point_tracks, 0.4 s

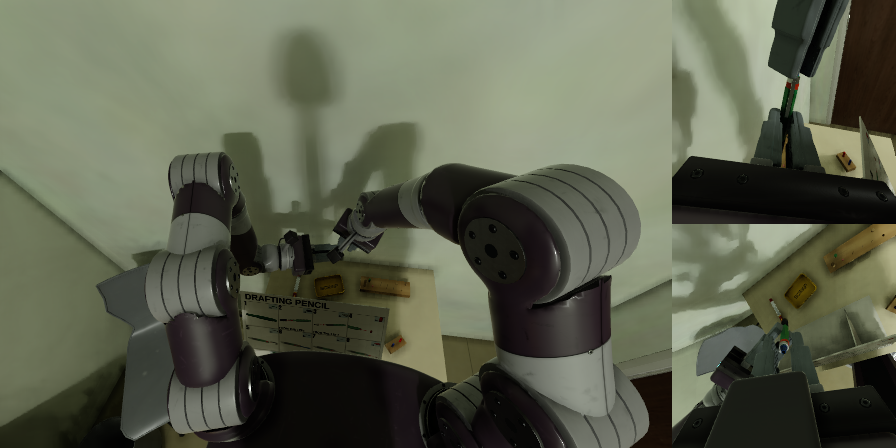R 29 46 673, -20 33 92, 84 55 -1, 19. L 1 76 725, 95 -5 32, 18 90 -39, 12. Base. Camera 973, 0 -63 -78
0: (360.2, 226.5, 0.562)
1: (339.9, 237.2, 0.673)
2: (352.8, 245.7, 0.673)
10: (291.1, 254.9, 0.687)
11: (336.4, 256.5, 0.719)
12: (334.3, 245.5, 0.731)
base: (0.000, 0.000, 0.000)

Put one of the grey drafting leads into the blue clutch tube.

0: (363.0, 223.9, 0.556)
1: (342.8, 235.7, 0.667)
2: (355.0, 243.3, 0.666)
10: (291.2, 255.0, 0.687)
11: (336.1, 254.5, 0.721)
12: (334.8, 247.6, 0.729)
